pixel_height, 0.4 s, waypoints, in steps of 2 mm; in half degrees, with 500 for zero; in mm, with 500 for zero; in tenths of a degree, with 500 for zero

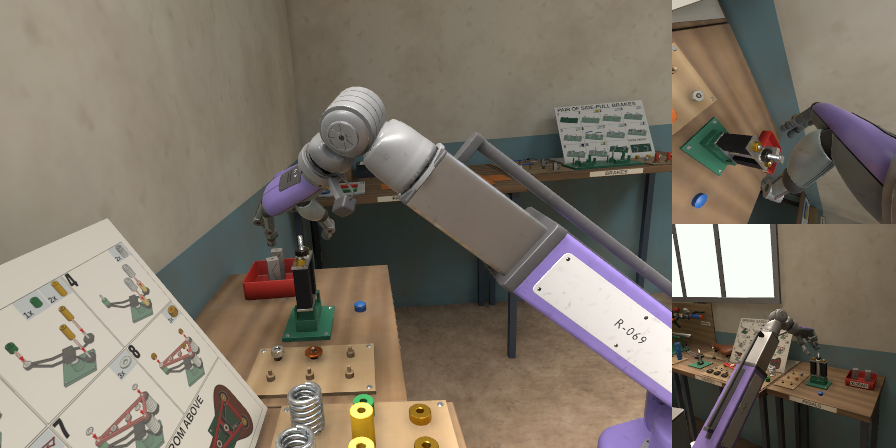R -78 186 646, 8 79 61, -99 1 12, 72, tips 15 3 122, 24 90 123, 6 89 123, -8 31 79, -18 32 70. Base. Camera 1181, -2 26 97, 100 9 0

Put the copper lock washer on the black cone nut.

R299252488441495506474t500513500i500484501m500488500r500500500l500500500 B500500500
